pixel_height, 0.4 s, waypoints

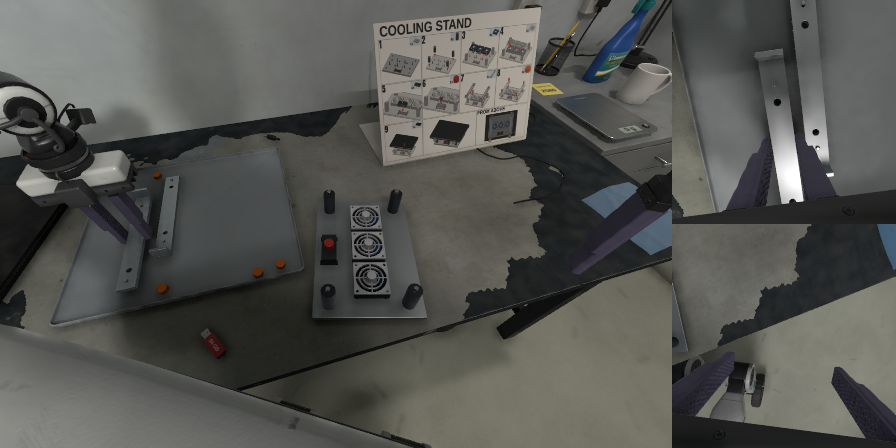R 366 300 162, 0 100 0, 97 0 -25, 128. L -385 433 320, 0 100 0, 96 0 28, 29. Base. Head 15 52. Camera 468, 0 78 62, 100 0 0

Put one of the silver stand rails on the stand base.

R642273168 L139207107500479500471 B500500500 E500500
